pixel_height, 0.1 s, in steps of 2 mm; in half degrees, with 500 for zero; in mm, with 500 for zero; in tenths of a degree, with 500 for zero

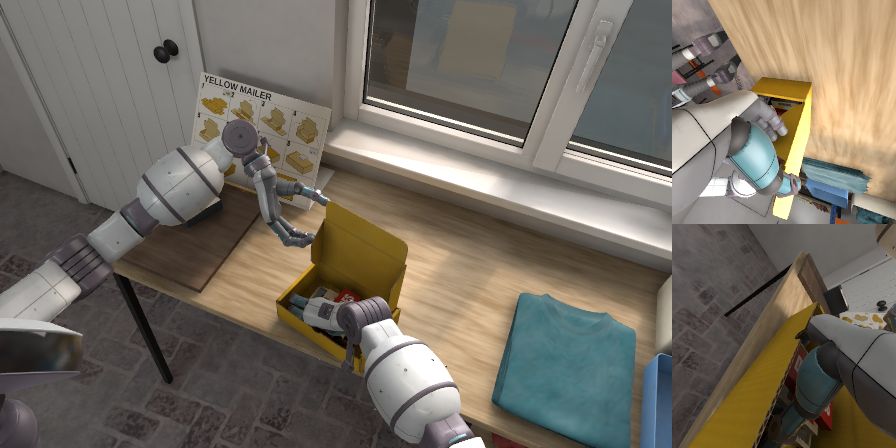R 17 1131 678, 18 92 36, -89 0 46, 119, tips 19 -35 138, 28 155 134, 5 147 140. L -22 919 833, 94 20 -29, 32 -79 52, 72, tips 21 -11 153, 30 -104 155, 6 -104 154. Base. Camera 1895, 2 75 67, 100 -3 0

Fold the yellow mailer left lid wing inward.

R327326376502498498500t502506504i501497502m500504499 L319218490496512517499t500500500m500500500 B500500500
